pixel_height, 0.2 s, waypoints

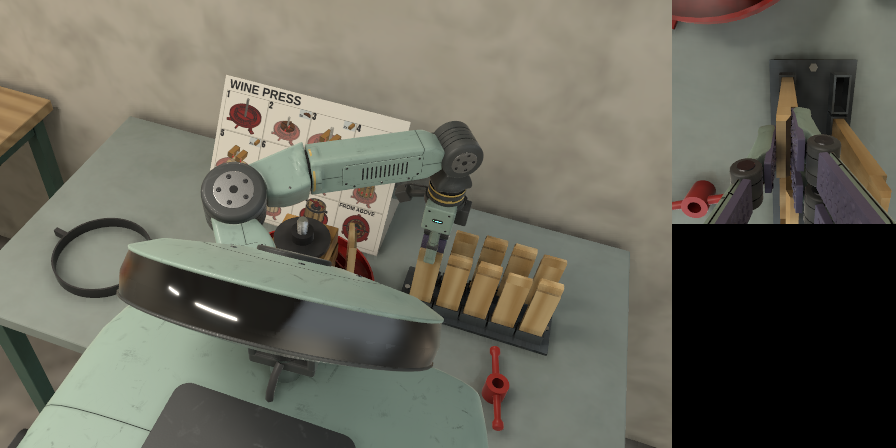R 230 893 799, 0 100 -1, 33 1 94, 8. Base. Camera 1068, 4 72 69, 100 -6 0

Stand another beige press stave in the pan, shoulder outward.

R432244193500500500492 B500500500
